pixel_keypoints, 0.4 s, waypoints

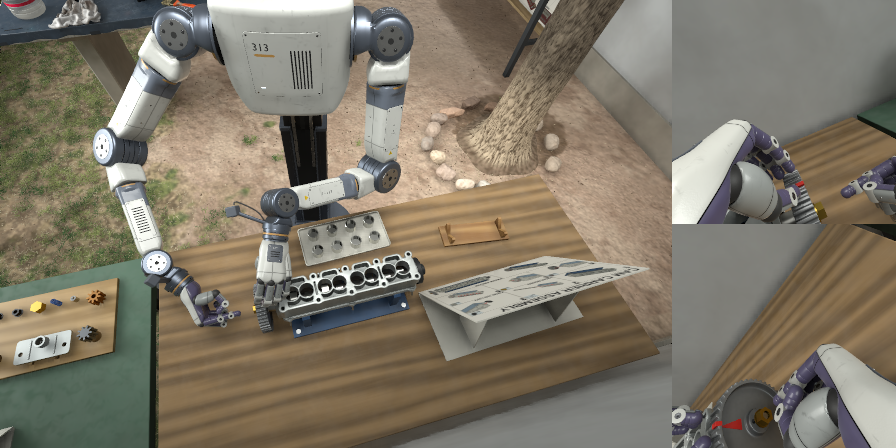R -251 219 846, 99 6 12, -6 100 -1, 0, tips 22 45 82, 17 51 126, 6 43 77, -10 40 68, -23 38 62. L -179 168 793, -29 80 52, -21 -58 79, 14, tips 15 -32 124, 21 -61 126, 4 -61 125, -12 -62 122, -28 -64 109. Base. Camera 950, 1 -49 -87

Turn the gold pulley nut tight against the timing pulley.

R361615511410612510409624510t499499498i500497499m500500498r500500498l500500497 L434552508424598513425618504t494509501i500500500m500500500r500500499l500500500 B500500500
